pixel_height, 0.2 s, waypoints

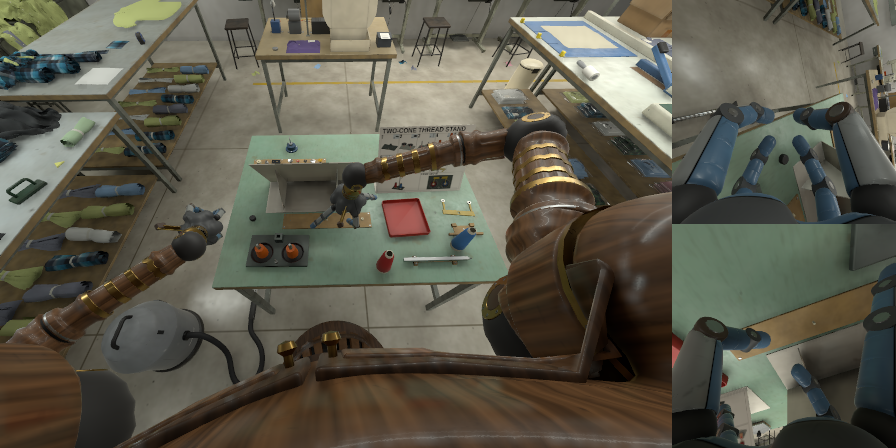R 35 771 524, -9 98 20, -46 -22 86, 47, tips 0 -38 170, 144 0 160, 0 29 163, -146 0 158. L -497 732 469, -34 62 71, -49 -76 43, 44, tips 0 32 179, 32 0 178, 0 -32 179, -32 0 179. Base. Head -11 58. Camera 870, 0 85 52, 100 0 0

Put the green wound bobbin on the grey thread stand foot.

R348209097494492495489t500511493i502500499m500497500r500500500 L207218137500500500501t500500500i500500500m500500500r500500500 B500500500 E500500
